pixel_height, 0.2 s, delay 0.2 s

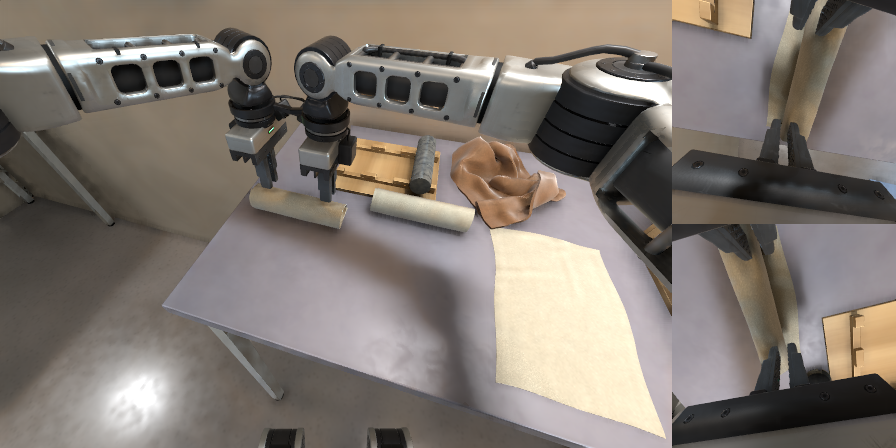R -15 343 382, 0 100 0, 31 0 95, 12. L -129 344 419, 0 100 -1, -32 -1 -95, 12. Base. Head 0 49. Camera 399, 0 75 66, 100 0 0

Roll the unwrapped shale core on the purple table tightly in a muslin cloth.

R329189051500500500500 L271176050500500500501 B500500500
